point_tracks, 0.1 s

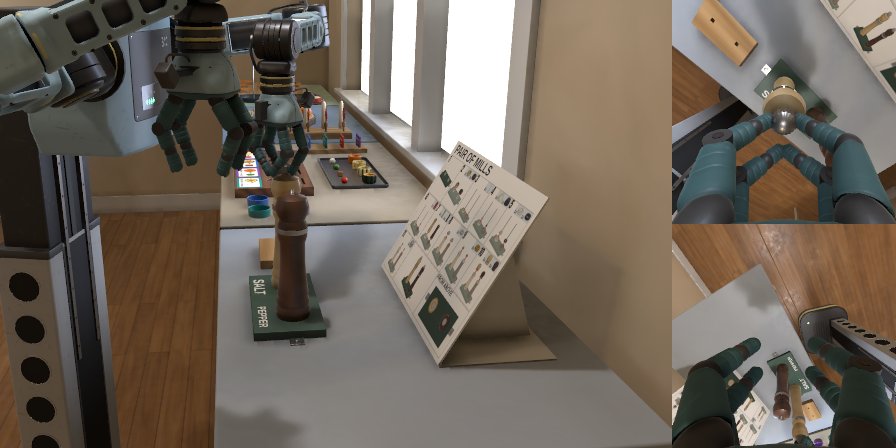R -162 -80 892, -1 95 31, -95 -11 30, 48, tips 18 -32 131, 19 32 131, -19 32 131, -19 -32 131. L -102 -99 1259, -1 95 31, 78 20 -59, 16, tips 19 16 130, 19 -17 130, -19 -5 128, -19 5 128. Base. Camera 542, 1 -95 -31
0: (201.1, 61.2, 0.854)
1: (230.3, 161.2, 0.881)
2: (181.8, 156.8, 0.902)
3: (0.018, -0.032, 0.131)
4: (0.019, 0.032, 0.131)
5: (-0.019, 0.032, 0.131)
6: (-0.019, -0.032, 0.131)
10: (276.6, 99.2, 1.221)
11: (285.2, 169.0, 1.248)
12: (270.2, 165.7, 1.270)
13: (0.019, 0.016, 0.130)
14: (0.019, -0.017, 0.130)
15: (-0.019, -0.005, 0.128)
16: (-0.019, 0.005, 0.128)
base: (0.000, 0.000, 0.000)

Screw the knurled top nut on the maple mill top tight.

0: (201.0, 61.2, 0.855)
1: (230.1, 161.2, 0.881)
2: (181.7, 156.7, 0.902)
10: (273.5, 97.9, 1.232)
11: (275.5, 167.0, 1.258)
12: (273.9, 164.3, 1.278)
13: (0.018, -0.007, 0.119)
14: (0.019, 0.019, 0.109)
15: (-0.019, 0.020, 0.110)
16: (-0.019, -0.021, 0.110)
